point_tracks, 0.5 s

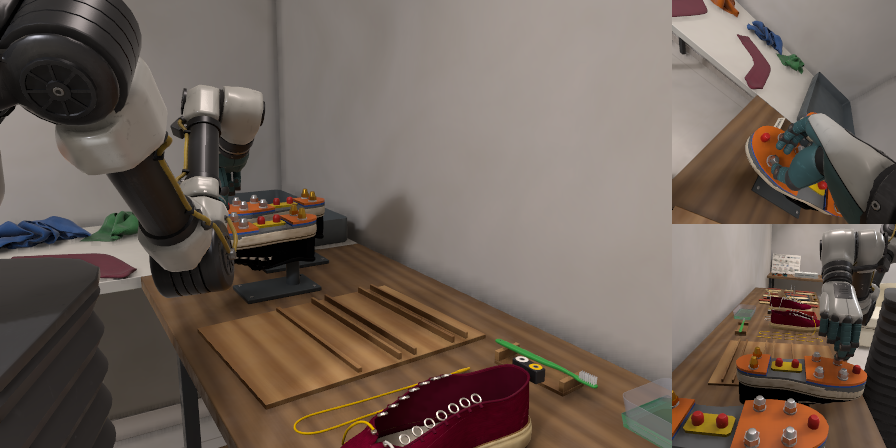R -226 -23 1073, 1 97 24, -52 -20 83, 21, tips 16 29 124, 23 65 125, 6 65 125, -10 40 66, -21 39 59. Base. Camera 418, -1 -97 -24
0: (214.1, 148.5, 1.044)
1: (221.4, 213.1, 1.056)
2: (214.2, 209.1, 1.090)
3: (0.016, 0.029, 0.124)
4: (0.023, 0.065, 0.125)
5: (0.006, 0.065, 0.125)
6: (-0.010, 0.040, 0.066)
7: (-0.021, 0.039, 0.059)
base: (0.000, 0.000, 0.000)

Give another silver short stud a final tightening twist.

0: (214.3, 157.2, 1.048)
1: (221.9, 221.5, 1.059)
2: (214.1, 217.4, 1.093)
3: (0.015, 0.029, 0.124)
